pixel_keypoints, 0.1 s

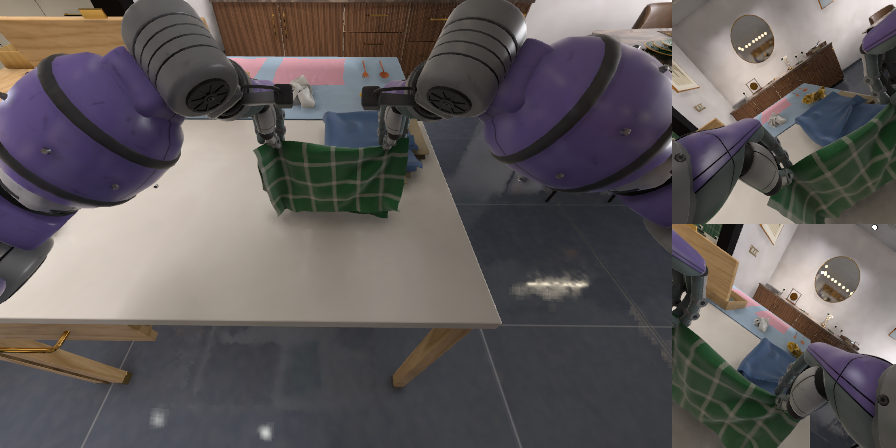R 89 -142 450, -4 47 88, -5 -88 47, 0, tips 16 43 122, 22 55 125, 4 54 124, -12 51 121. L -105 -142 449, 5 47 88, -5 88 -47, 0, tips 17 -44 122, 22 -58 125, 4 -57 124, -12 -54 122. Base. Head 0 50. Camera 1249, 0 -64 -77

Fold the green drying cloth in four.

R568270527550376522549363521t501512495i499491496m500498499r500501500 L418270530439376523441364523t499492496i499508497m500503499r500500500 B500500500 E501499
